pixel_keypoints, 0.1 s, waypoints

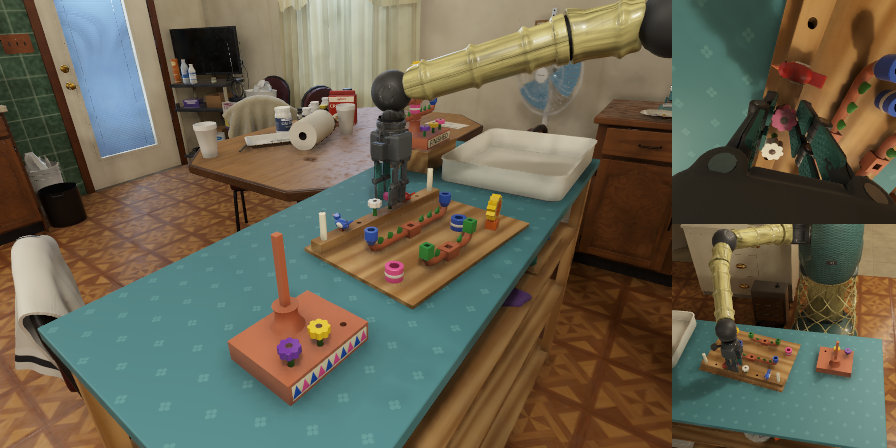R 127 -71 969, 4 90 44, 68 29 -67, 28. Camera 436, -5 -90 -44

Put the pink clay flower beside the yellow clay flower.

R553367491546440489560445494
